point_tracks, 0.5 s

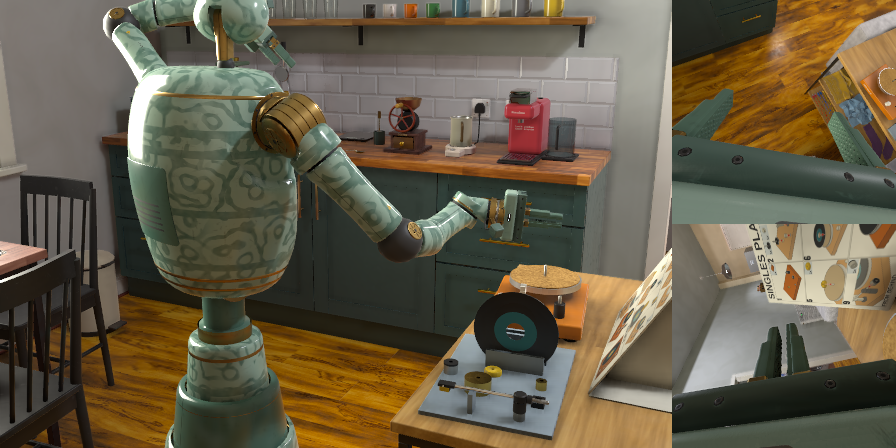R 502 -8 1724, 97 12 -20, -6 96 27, 8. L -148 -452 2102, 62 62 48, 42 25 -87, 110. Base. Camera 724, -1 -96 -28
0: (502.1, 213.4, 1.747)
1: (556.6, 213.7, 1.720)
2: (554.9, 225.5, 1.728)
10: (252.3, 28.1, 2.045)
11: (290.2, 61.7, 2.045)
12: (273.3, 58.8, 2.159)
base: (0.000, 0.000, 0.000)

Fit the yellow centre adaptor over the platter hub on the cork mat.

0: (501.6, 213.1, 1.747)
1: (556.1, 212.9, 1.720)
2: (554.3, 225.4, 1.728)
10: (251.6, 28.1, 2.044)
11: (289.6, 61.5, 2.045)
12: (272.7, 58.7, 2.158)
base: (0.008, -0.006, -0.011)
